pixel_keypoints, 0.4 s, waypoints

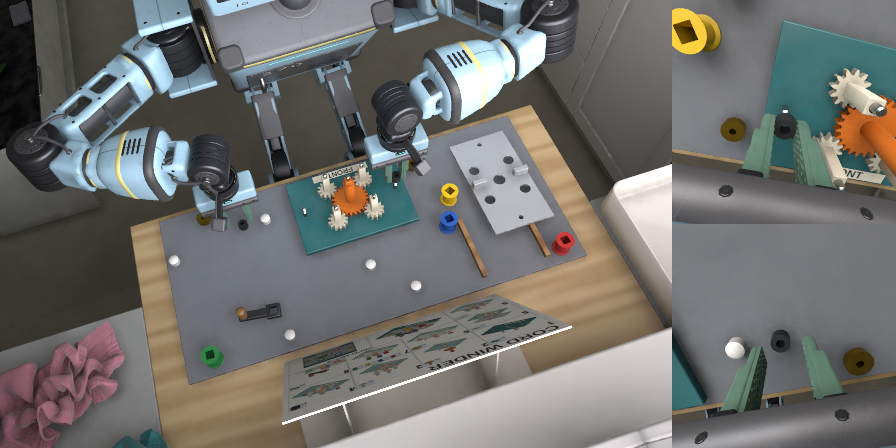R -200 -13 1168, 9 46 88, -95 30 -6, 36. L 119 -102 1157, 8 46 89, -95 29 -7, 19. Base. Camera 1062, -8 -45 -89

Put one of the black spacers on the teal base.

R385444500415483500389495500 L559377509553430509563426508 B500500500
